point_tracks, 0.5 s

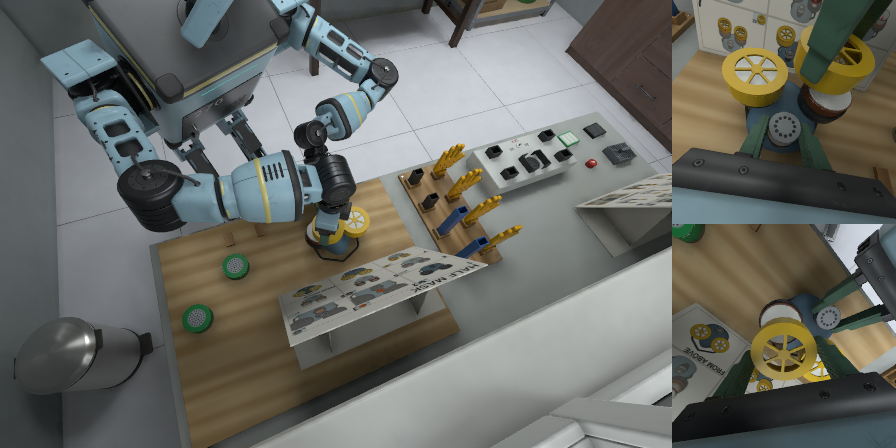R -20 4 767, -8 43 90, 21 -88 44, 82. L -22 -42 865, 22 93 29, -93 30 -23, 42. Base. Camera 839, 8 -43 -90
0: (330.5, 201.0, 0.659)
1: (322.8, 242.6, 0.744)
2: (331.5, 207.3, 0.789)
10: (317.3, 166.9, 0.830)
11: (317.3, 211.3, 0.858)
12: (337.4, 205.1, 0.872)
base: (0.000, 0.000, 0.000)

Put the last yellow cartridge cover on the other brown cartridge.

0: (320.2, 203.4, 0.678)
1: (314.2, 241.9, 0.766)
2: (322.4, 210.7, 0.806)
10: (317.3, 166.8, 0.830)
11: (318.9, 210.7, 0.859)
12: (335.8, 205.6, 0.871)
